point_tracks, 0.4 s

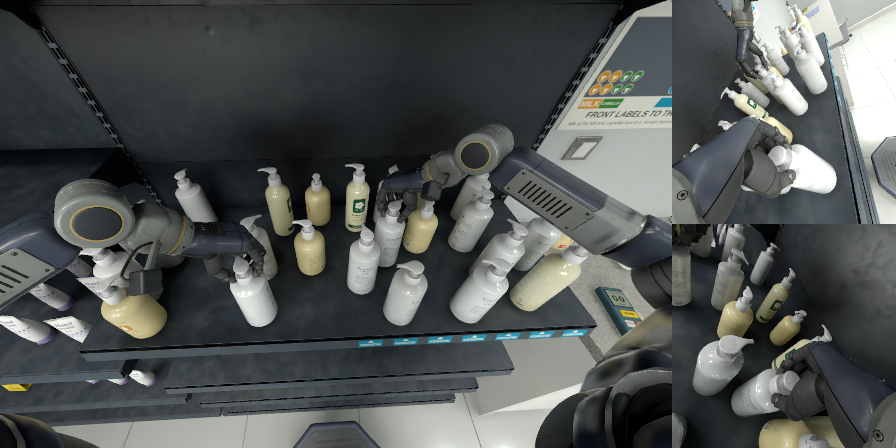R 134 -23 587, -1 68 73, -76 -48 44, 24, tips 15 28 124, 23 67 126, 3 66 126, -12 59 122, -28 60 109. L -176 95 476, 1 69 73, -86 38 -34, 24, tips 14 -28 124, 23 -68 126, 4 -66 126, -12 -59 121, -28 -61 109. Base. Camera 595, 0 -69 -72
0: (402.9, 170.5, 0.499)
1: (400.3, 217.7, 0.577)
2: (384.2, 209.0, 0.597)
3: (0.015, 0.028, 0.124)
4: (0.023, 0.067, 0.126)
5: (0.003, 0.066, 0.126)
6: (-0.012, 0.059, 0.122)
7: (-0.028, 0.060, 0.109)
10: (220.8, 230.8, 0.389)
11: (231.0, 277.9, 0.469)
12: (253.7, 267.6, 0.484)
13: (0.014, -0.028, 0.124)
14: (0.023, -0.068, 0.126)
15: (0.004, -0.066, 0.126)
16: (-0.012, -0.059, 0.121)
17: (-0.028, -0.061, 0.109)
base: (0.000, 0.000, 0.000)

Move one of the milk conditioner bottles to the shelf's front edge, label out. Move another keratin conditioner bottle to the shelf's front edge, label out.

0: (444.1, 178.9, 0.478)
1: (431.9, 225.3, 0.559)
2: (420.6, 218.6, 0.573)
3: (0.018, 0.060, 0.111)
4: (0.020, 0.044, 0.118)
5: (0.004, 0.053, 0.120)
6: (-0.012, 0.058, 0.122)
10: (276.2, 230.8, 0.388)
11: (282.1, 278.1, 0.468)
12: (292.7, 267.5, 0.484)
13: (0.021, -0.065, 0.107)
14: (0.020, -0.041, 0.116)
15: (0.005, -0.051, 0.120)
